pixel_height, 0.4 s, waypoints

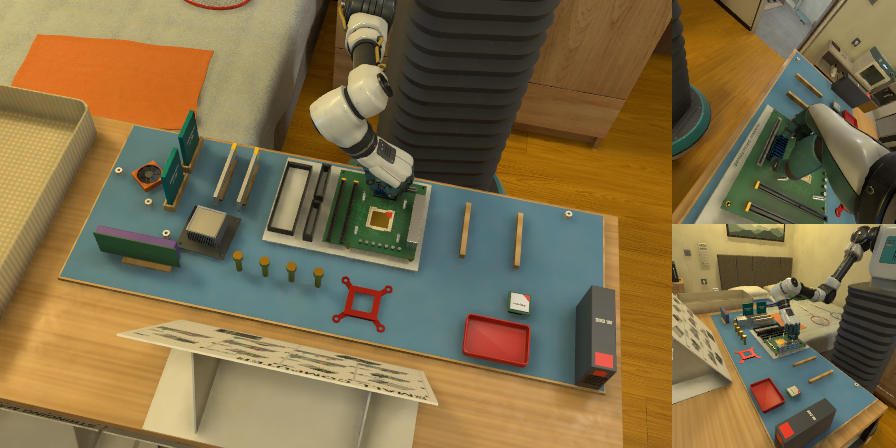R 149 1061 794, 1 100 2, 98 0 -19, 21, tips 15 21 124, 15 70 125, 6 45 63, -10 43 56, -22 42 51. Base. Camera 1113, 4 83 55, 100 -5 0

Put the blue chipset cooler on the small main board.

R386188046500501500485t502526493i503476493m500500500r500500500l500500501 B500501500
